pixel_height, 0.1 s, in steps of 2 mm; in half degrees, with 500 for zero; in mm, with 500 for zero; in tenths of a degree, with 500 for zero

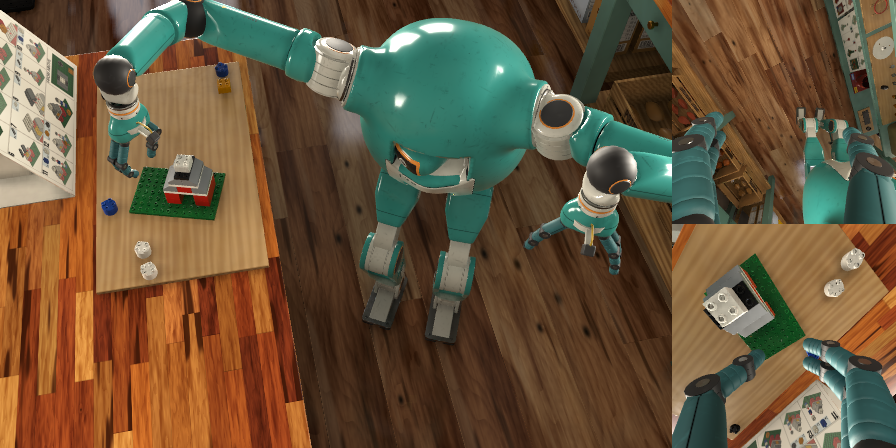R -423 1199 975, -2 100 -4, -59 -4 -80, 41, tips 0 -30 146, 12 29 147, -12 29 147. L 401 1125 696, 0 100 -1, -96 0 29, 126, tips 0 75 145, 12 -74 147, -12 -74 147. Base. Camera 2158, -1 83 56, 100 1 0

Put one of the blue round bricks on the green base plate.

R128165473500461500499t500500500i500500500m500500500 L572252516 B500500500
